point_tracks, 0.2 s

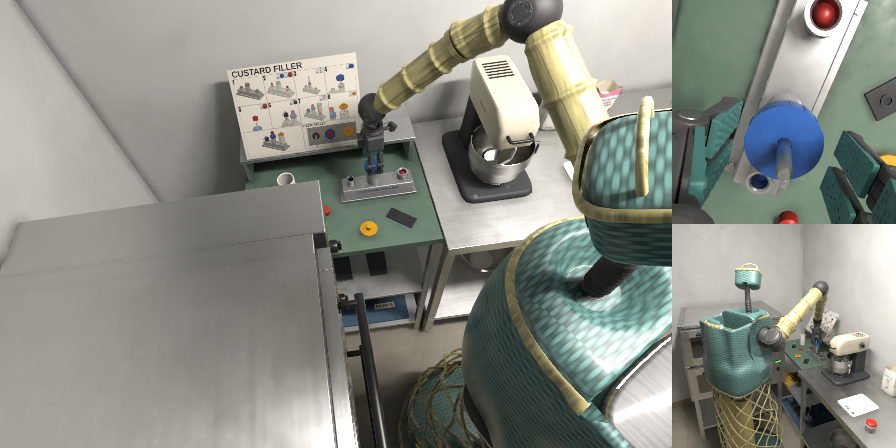R 124 -210 1418, 7 56 83, 18 81 -56, 72. Base. Camera 1213, -8 -56 -83
0: (371.6, 135.0, 1.319)
1: (368.6, 151.2, 1.444)
2: (374.9, 170.9, 1.392)
base: (0.000, 0.000, 0.000)

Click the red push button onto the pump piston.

0: (367.6, 131.0, 1.295)
1: (364.6, 147.9, 1.420)
2: (371.5, 167.7, 1.369)
